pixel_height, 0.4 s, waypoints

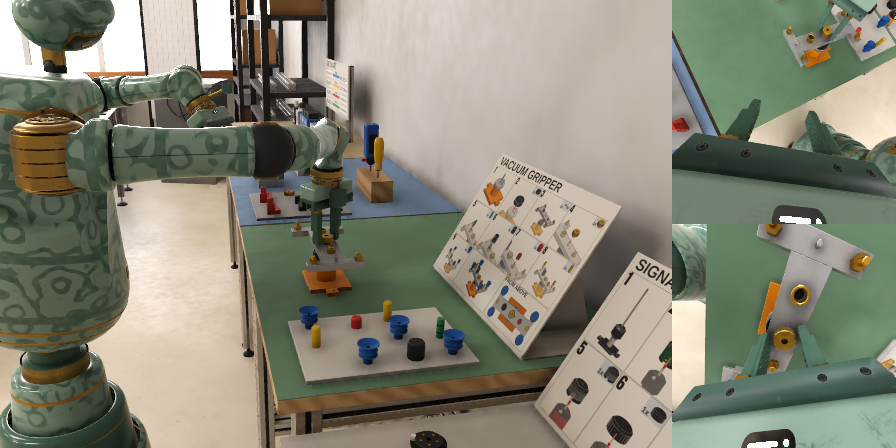R -20 448 1259, -2 100 3, 72 -1 69, 39. L -247 317 1480, 57 77 -28, -44 -1 -90, 64. Base. Camera 555, 0 32 95, 100 0 0

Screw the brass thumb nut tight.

R325235107502417497500 L232153238500500500500 B500500500
